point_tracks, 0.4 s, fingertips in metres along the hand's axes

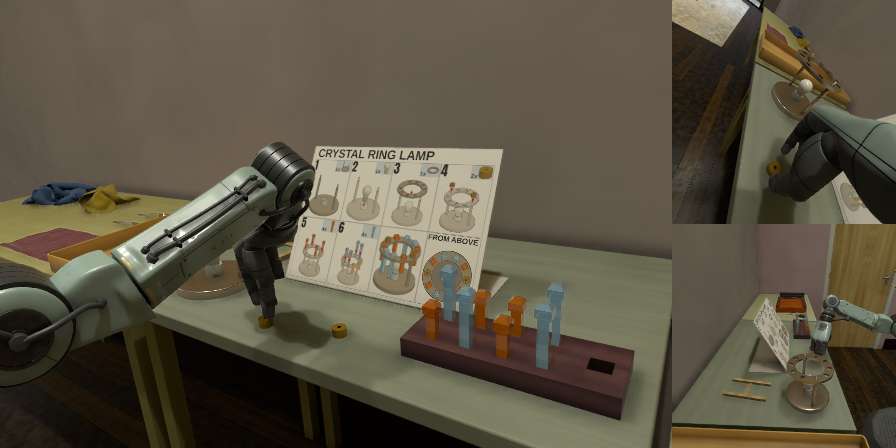R -124 131 816, 9 95 29, -46 -22 86, 22, tips 19 27 148, 20 84 149, 8 52 89, -13 48 79. Base. Camera 397, -9 -95 -29
0: (250.5, 233.2, 0.780)
1: (265.0, 305.7, 0.798)
2: (256.8, 296.7, 0.834)
3 thumb: (0.019, 0.027, 0.148)
4 index: (0.020, 0.084, 0.149)
5 middle: (0.008, 0.052, 0.089)
6 ring: (-0.013, 0.048, 0.079)
base: (0.000, 0.000, 0.000)

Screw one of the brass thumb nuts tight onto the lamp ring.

0: (253.2, 243.5, 0.788)
1: (267.5, 314.9, 0.805)
2: (259.3, 305.8, 0.841)
3 thumb: (0.020, 0.027, 0.148)
4 index: (0.020, 0.083, 0.149)
5 middle: (0.008, 0.052, 0.090)
